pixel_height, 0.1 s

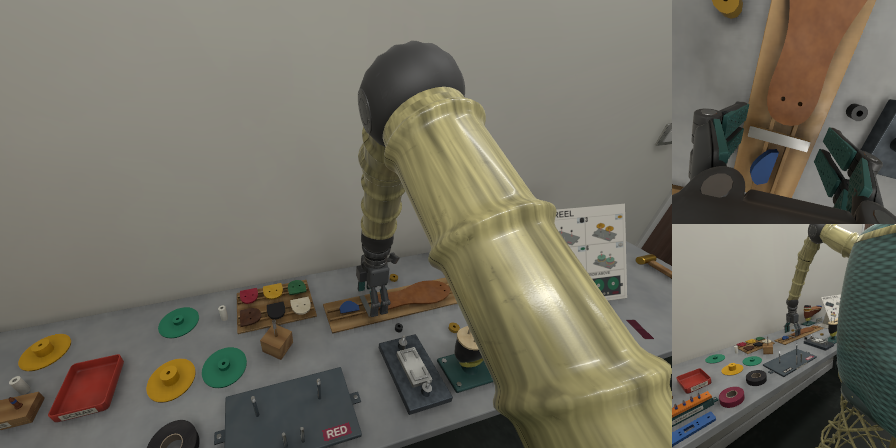R 108 693 653, 0 100 0, 28 0 -96, 93. Base. Camera 737, 0 54 84, 100 0 0

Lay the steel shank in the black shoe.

R370301031500500500500 B500500500
